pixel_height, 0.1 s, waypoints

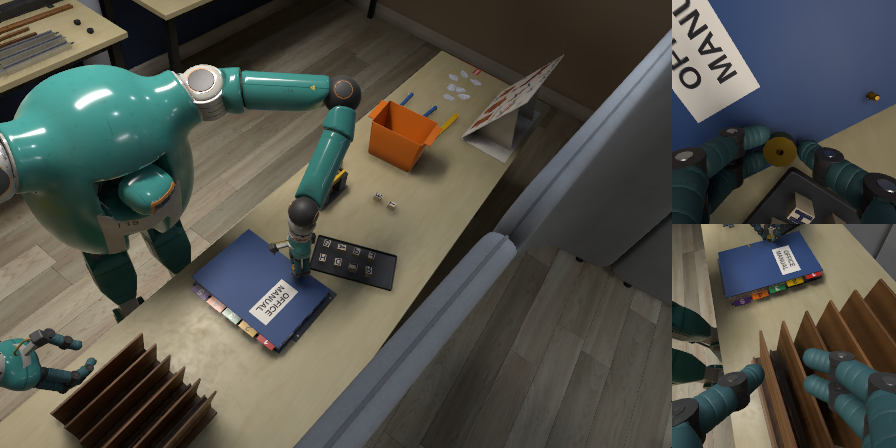R -340 883 329, 51 73 44, 62 4 -79, 29, tips 0 -24 145, 12 23 146, -12 23 146. L 54 1098 699, 1 100 -1, -35 1 94, 21, tips 0 19 145, 12 -19 147, -12 -20 146. Base. Camera 1152, 12 78 61, 99 -15 0

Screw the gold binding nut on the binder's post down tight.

R078355270500500500499t500500500i500500500m500500500 L295265053501465501506t500504500i500496500m500497500 B499500500
